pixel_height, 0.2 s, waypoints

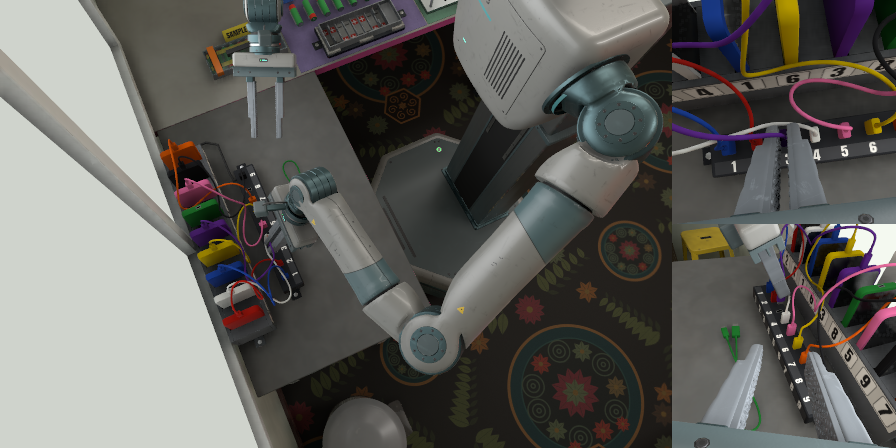R -153 1040 529, -1 57 -82, -100 0 2, 43. L -143 1130 297, -39 91 -16, -40 -1 92, 8. Base. Camera 1226, 0 96 29, 100 0 0

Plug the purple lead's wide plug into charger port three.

L272245082500500500492 B500500500
